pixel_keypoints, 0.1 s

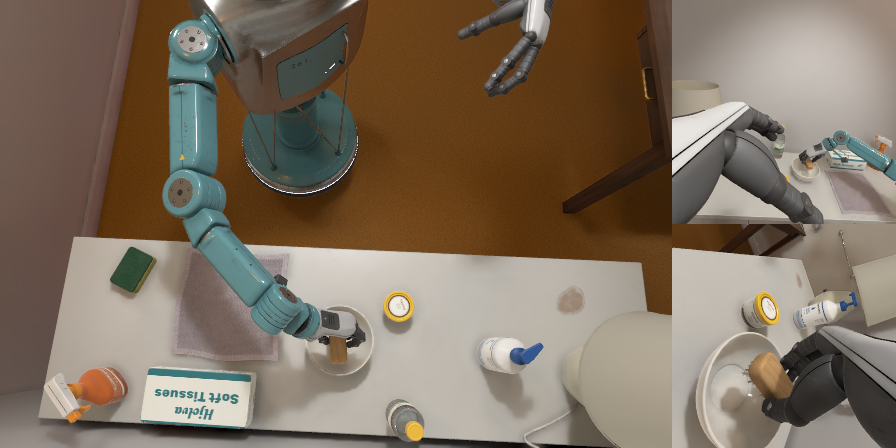R 4 245 959, 3 59 81, 100 -7 2, 31, tips 15 23 124, 22 69 125, 4 69 125. L 227 -263 722, -75 45 49, -26 -87 42, 96, tips 15 12 123, 21 -106 124, 4 -106 125. Camera 1893, 0 -25 -97

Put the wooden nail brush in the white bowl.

R499635515493672513509669513t502518495i499487496m500495498 L714176500
